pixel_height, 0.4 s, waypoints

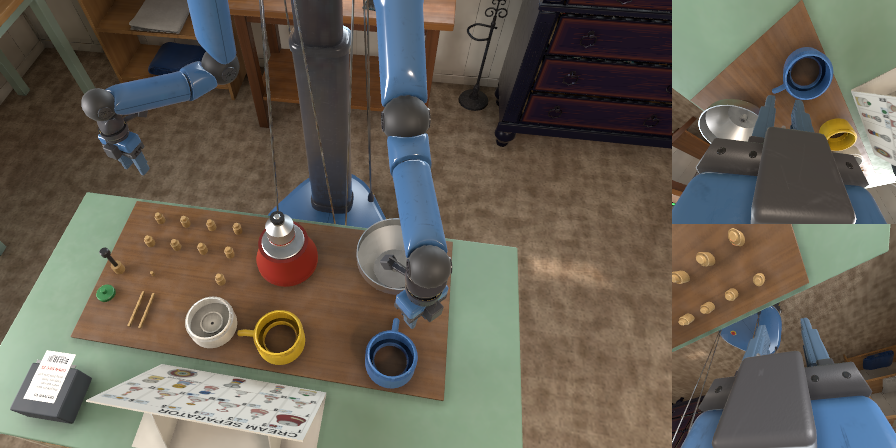R -591 1009 864, 0 100 0, -91 0 42, 47. L 133 977 399, 0 100 0, -82 0 -57, 26. Base. Camera 1197, -3 84 55, 100 4 0

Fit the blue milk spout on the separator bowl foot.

R147187090 L411332123500500500500 B500500500
